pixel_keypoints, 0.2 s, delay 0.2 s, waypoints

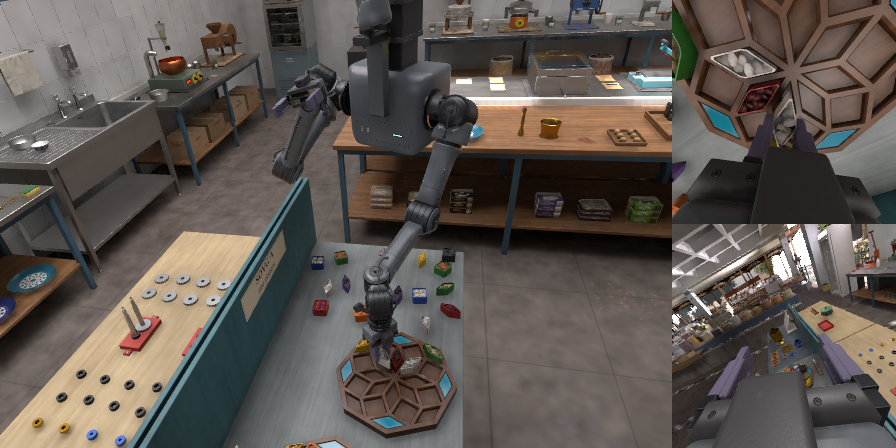R -110 -300 1139, -34 60 -72, -87 9 48, 94. L 137 392 1340, 8 83 55, -85 35 -40, 30. Base. Camera 1143, -8 -83 -55

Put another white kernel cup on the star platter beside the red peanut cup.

R474299500475319500439333500 L542658510539703511549693508 B500500500
